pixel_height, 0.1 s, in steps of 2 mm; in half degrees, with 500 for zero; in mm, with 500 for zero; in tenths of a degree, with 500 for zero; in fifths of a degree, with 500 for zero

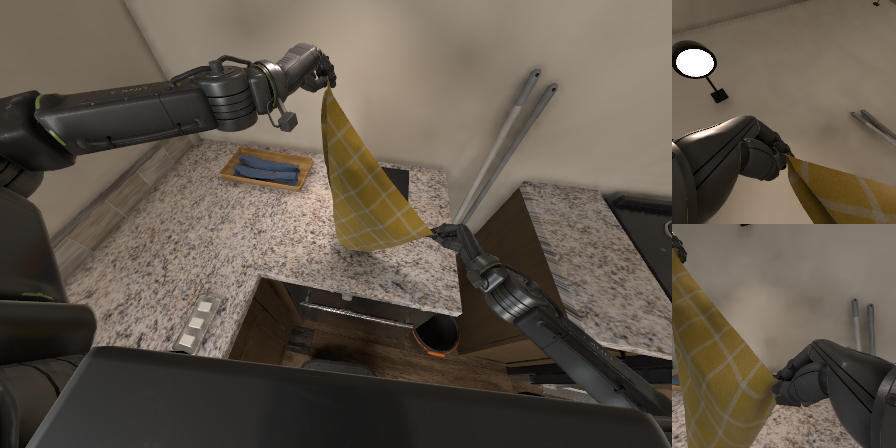R 237 465 301, -65 55 52, 33 -41 85, 0, tips 14 38 104, 19 43 106, 5 39 104, -10 39 102, -24 40 92. L -13 195 469, 52 64 56, -41 76 -50, 0, tips 11 -49 97, 18 -43 104, 2 -45 104, -10 -41 102, -23 -43 92. Base. Head 6 54. Camera 1603, 0 81 58, 100 0 0

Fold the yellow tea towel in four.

R442230580502505485500t504534478i496477488m499492496r500500500l500500500 L320093696499494502500t506486490i499514493m501508496r500500500l500500500 B500500500
